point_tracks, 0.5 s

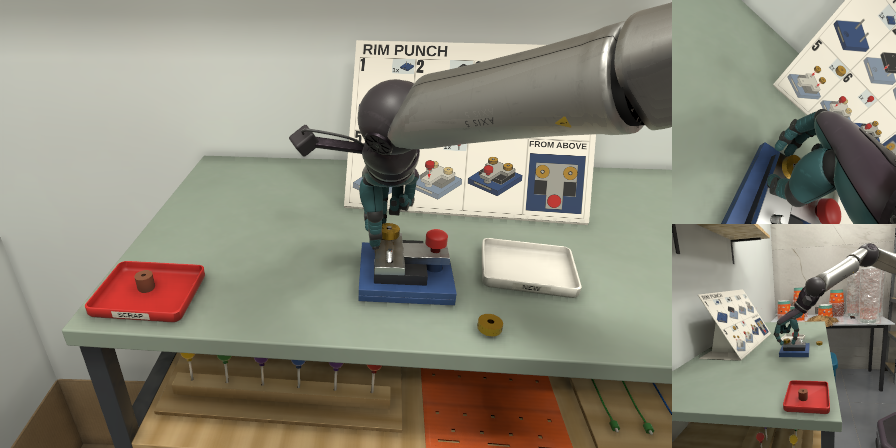R 57 10 737, 1 87 50, 8 -50 86, 31, tips 15 24 124, 24 69 125, 6 70 126, -10 40 66, -22 39 60. Camera 444, -1 -86 -50
0: (377.0, 152.3, 0.677)
1: (374.2, 239.3, 0.715)
2: (374.6, 221.4, 0.759)
3: (0.015, 0.024, 0.124)
4: (0.024, 0.069, 0.125)
5: (0.006, 0.070, 0.126)
6: (-0.010, 0.040, 0.066)
7: (-0.022, 0.039, 0.060)

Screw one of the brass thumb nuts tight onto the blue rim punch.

0: (410.2, 154.9, 0.667)
1: (405.4, 242.8, 0.706)
2: (404.1, 224.6, 0.749)
5: (0.006, 0.067, 0.124)
7: (-0.021, 0.039, 0.060)
